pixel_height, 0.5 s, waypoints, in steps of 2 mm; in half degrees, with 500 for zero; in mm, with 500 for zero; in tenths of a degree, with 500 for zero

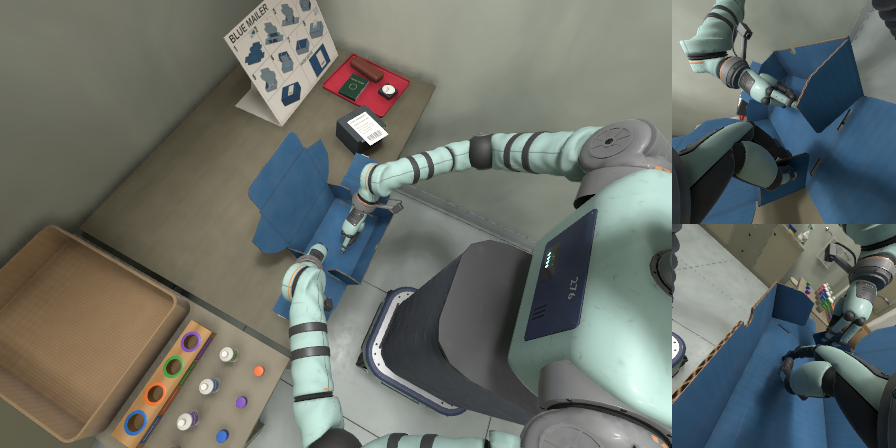R 83 813 341, 3 100 2, -67 3 -74, 0, tips 28 66 80, 26 91 102, 4 34 54. L -30 773 256, -30 94 16, -46 0 -89, 0, tips 11 -33 104, 18 -42 105, 4 -43 103. Base. Camera 1574, 4 91 42, 100 -5 0

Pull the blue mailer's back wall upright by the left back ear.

R351235375505501497500t500501499i494481504m500499500 L315265388514501526500t506475488i498520490m500504498 B500500500
